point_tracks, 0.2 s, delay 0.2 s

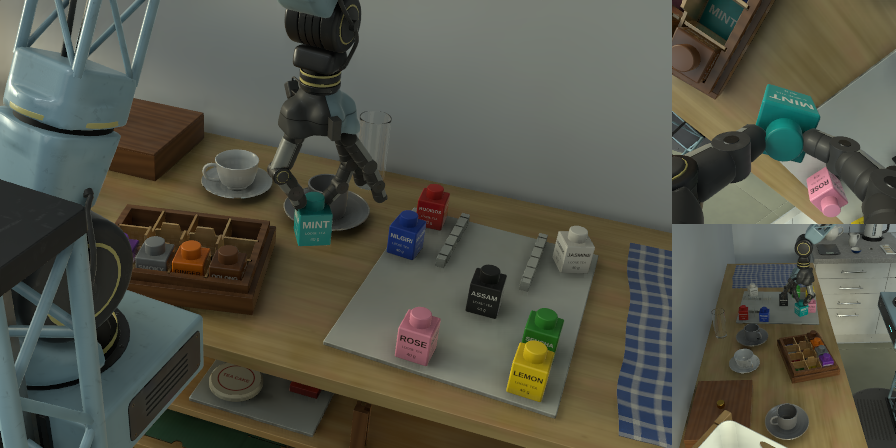R -34 -47 1315, -6 85 53, 91 -18 39, 26, tips 0 -25 175, 30 95 176, 0 24 177, -30 99 175. Base. Camera 849, 7 -85 -53
0: (317.0, 121.5, 1.252)
1: (299.7, 194.7, 1.306)
2: (326.8, 189.9, 1.324)
3: (0.000, -0.025, 0.175)
4: (0.030, 0.095, 0.176)
5: (0.000, 0.024, 0.177)
6: (-0.030, 0.099, 0.175)
base: (0.000, 0.000, 0.000)

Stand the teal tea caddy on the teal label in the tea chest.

0: (249.2, 107.7, 1.286)
1: (238.3, 177.5, 1.346)
2: (258.0, 177.1, 1.351)
3: (0.000, -0.015, 0.172)
4: (0.030, 0.094, 0.177)
5: (0.000, 0.007, 0.171)
